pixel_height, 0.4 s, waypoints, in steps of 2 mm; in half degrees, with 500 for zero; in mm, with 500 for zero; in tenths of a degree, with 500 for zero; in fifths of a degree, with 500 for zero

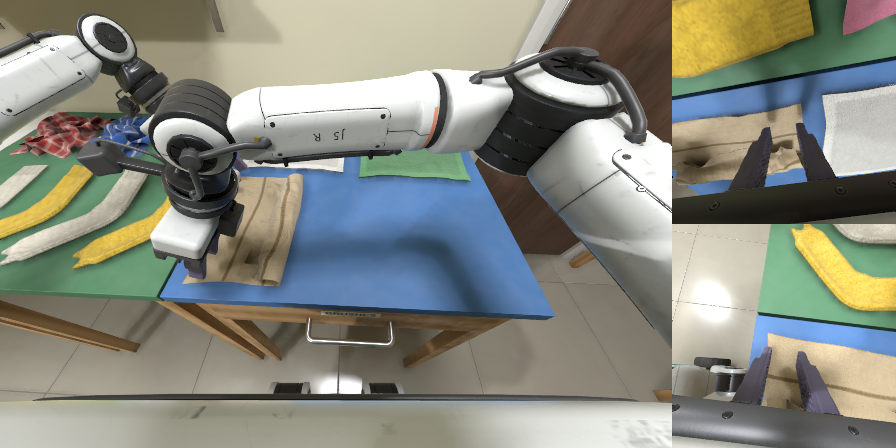R -223 341 193, -41 91 2, 7 1 100, 36. L -225 333 414, 46 89 -2, 7 -2 100, 36. Base. Head 0 52. Camera 1178, 0 78 62, 100 0 0

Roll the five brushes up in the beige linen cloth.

R188260415501500510500 L232175416501500518500 B500500500 E501500
